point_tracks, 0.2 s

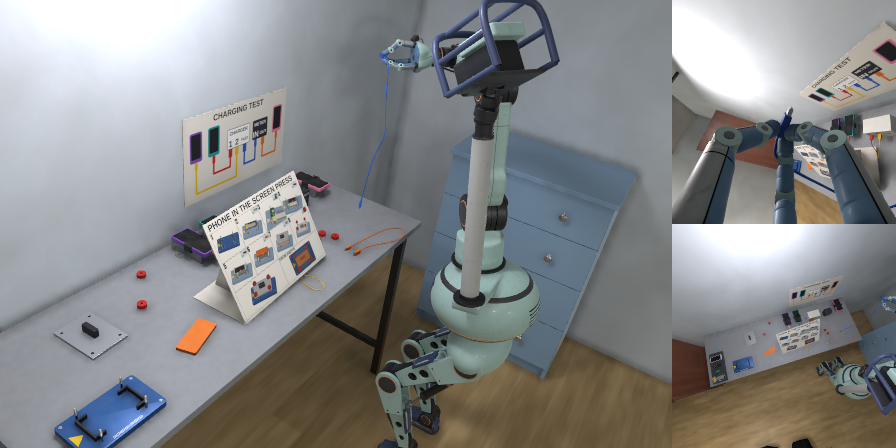R 158 -526 1803, -99 6 -16, -2 89 46, 4, tips 0 -13 146, 5 6 144, -7 6 145. Base. Camera 1072, 11 -85 -51
0: (421.4, 56.3, 1.822)
1: (385.2, 52.9, 1.797)
2: (384.7, 60.7, 1.808)
3: (0.000, -0.013, 0.146)
4: (0.005, 0.006, 0.144)
5: (-0.007, 0.006, 0.145)
base: (0.000, 0.000, 0.000)

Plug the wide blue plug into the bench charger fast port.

0: (421.4, 56.4, 1.822)
1: (385.1, 53.7, 1.798)
2: (384.8, 60.1, 1.807)
3: (0.000, 0.000, 0.139)
4: (-0.005, -0.003, 0.137)
5: (0.006, -0.004, 0.136)
base: (0.000, -0.007, 0.000)
